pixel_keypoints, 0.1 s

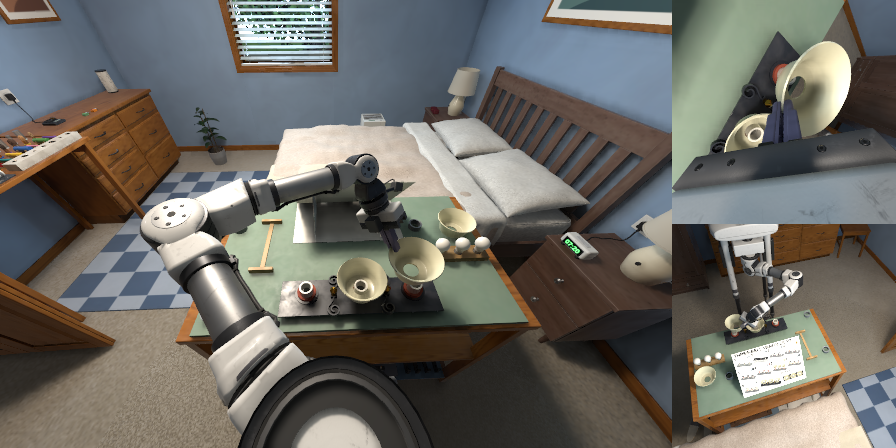R 152 60 592, 43 82 37, 68 -3 -73, 3. Base. Head 0 45. Camera 658, 0 -71 -71

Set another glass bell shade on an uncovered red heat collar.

R548490537561545526565546536 B500500500
